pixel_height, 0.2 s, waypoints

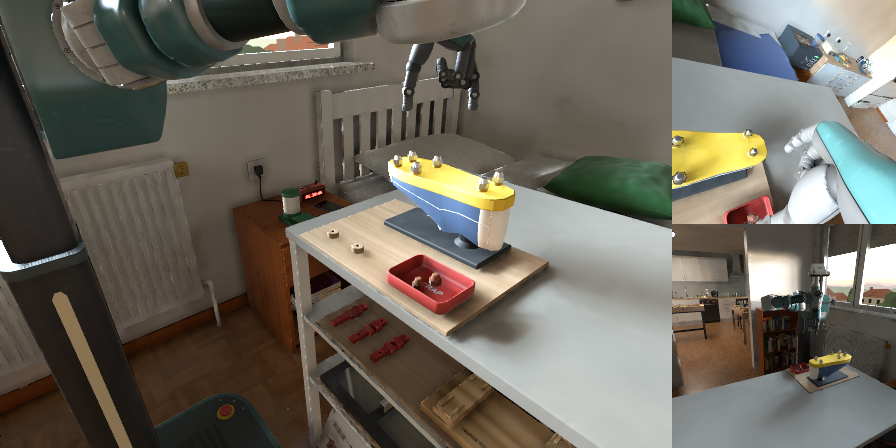R 157 104 611, 0 100 1, 99 0 -12, 57, tips 15 -3 125, 15 95 126, 7 44 74, -10 41 66, -21 39 59. Base. Camera 397, -2 45 89, 100 4 0

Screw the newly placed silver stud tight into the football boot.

done
